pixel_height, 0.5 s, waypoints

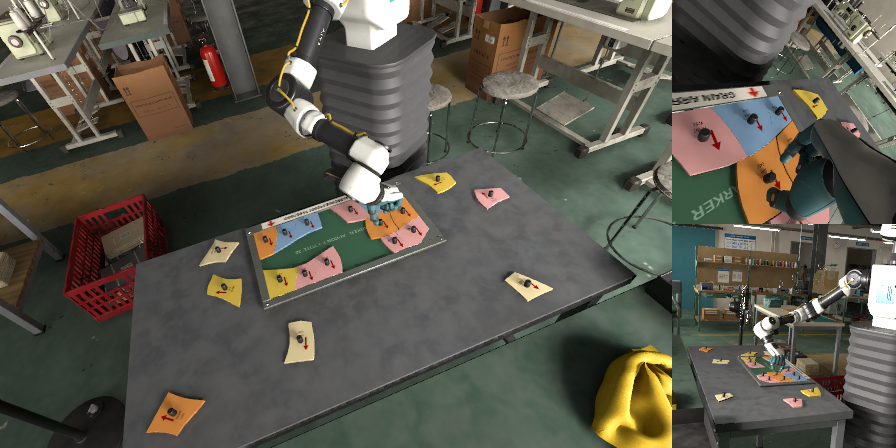R 38 687 672, -1 100 0, 60 1 80, 20, tips 14 22 125, 15 71 126, 6 44 69, -9 40 62, -22 40 56. Base. Camera 737, -9 72 69, 99 13 0

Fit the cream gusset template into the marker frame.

R380209071500500500499t500500500i500499500m500500504r500500504l501499503 B500500500
